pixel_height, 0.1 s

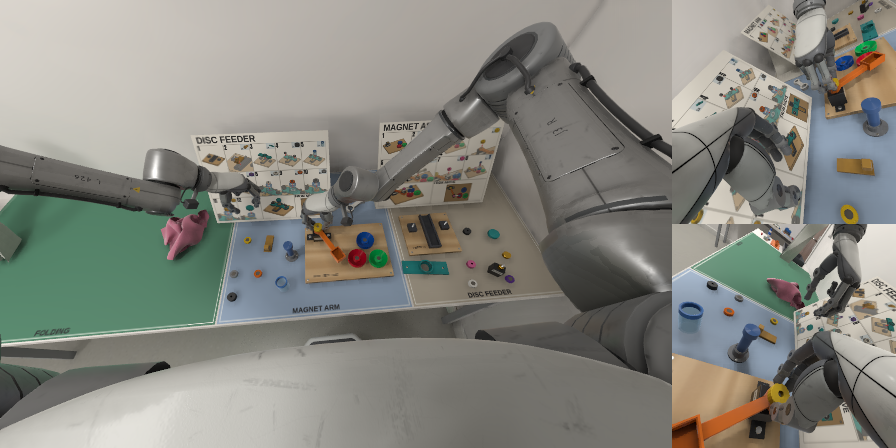R -59 610 387, -1 100 0, -97 -1 24, 22, tips 15 30 134, 26 68 135, 6 68 135, -11 46 60. L -282 561 427, 0 100 0, -81 0 -58, 41, tips 14 -22 134, 25 -79 136, 7 -80 135, -11 -43 71. Base. Head -5 57. Camera 693, 0 84 54, 100 0 0

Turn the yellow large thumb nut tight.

R316224084500554500485t502518495i498491497m500494497r500500500 L245205132500500500499t500500500i500500500r500500500 B500500500
